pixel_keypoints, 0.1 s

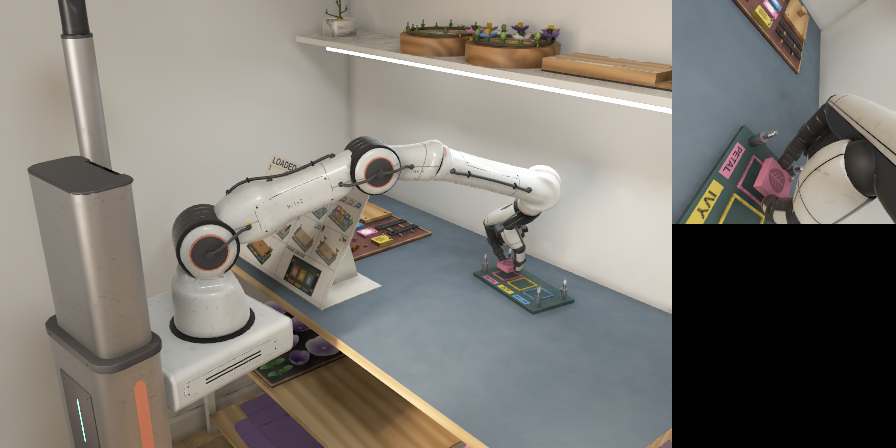R 445 94 1705, 27 82 50, -44 -36 83, 22, tips 21 36 177, 21 95 178, 9 64 89, -14 61 79, -31 60 72. Base. Camera 799, -1 -92 -38

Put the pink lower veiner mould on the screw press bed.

R661502501672561505666555497t500508499i501492499m500500500r500500500l501500500 B500500500
